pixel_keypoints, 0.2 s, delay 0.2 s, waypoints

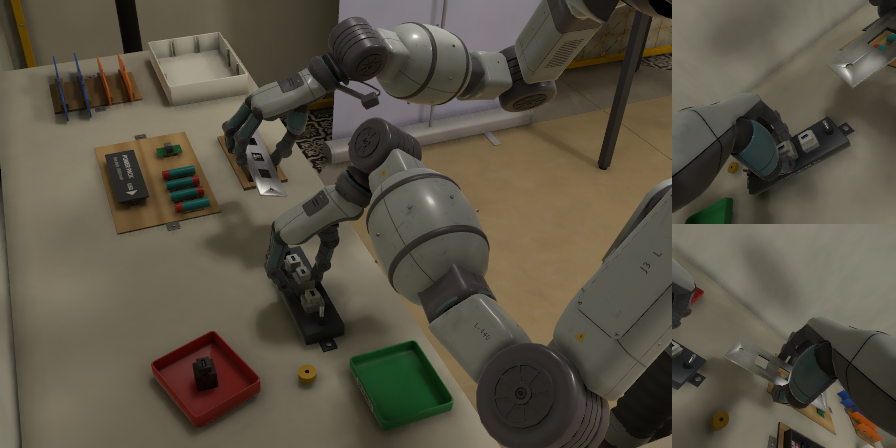R -136 -123 1345, -37 74 57, -87 -5 -50, 45, tips 22 25 153, 34 91 154, 9 91 154. L -54 81 1230, -5 80 59, 93 -18 31, 25, tips 21 -35 153, 33 -80 154, 8 -80 154. Camera 858, 1 -80 -60

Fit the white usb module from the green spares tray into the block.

R443310499435396497409392502t501513498i499494499m500494498 L468487503475574501457579504t501484496i499507498m500508497
